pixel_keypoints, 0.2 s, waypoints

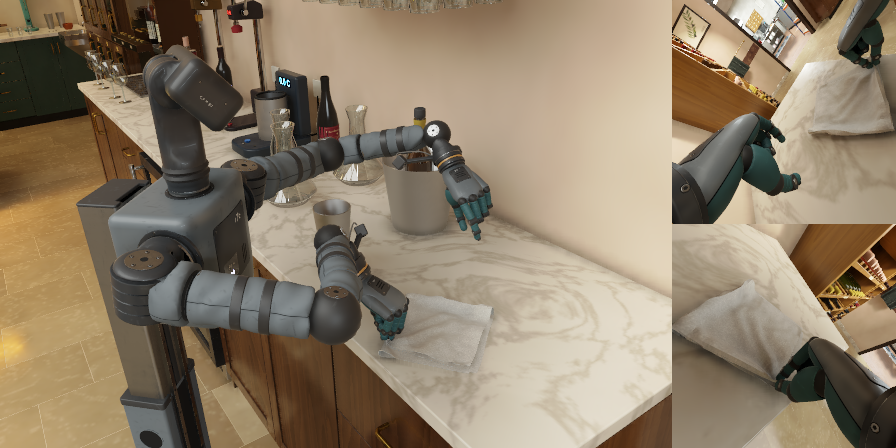R 102 213 1099, 5 88 46, 92 15 -37, 0, tips 13 40 125, 17 51 125, 6 45 62, -10 43 56, -22 42 51. L 286 12 1212, 30 90 32, -19 -27 94, 35, tips 15 -12 125, 15 -82 125, 7 -44 74, -10 -40 66, -22 -39 59. Camera 716, -6 -89 -45

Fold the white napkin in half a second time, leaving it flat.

R551585500t507537480i508466479m500499501r500500501l500500500 L619431495627504495636515494t500501500i500500500m500500499r500500500l501499500
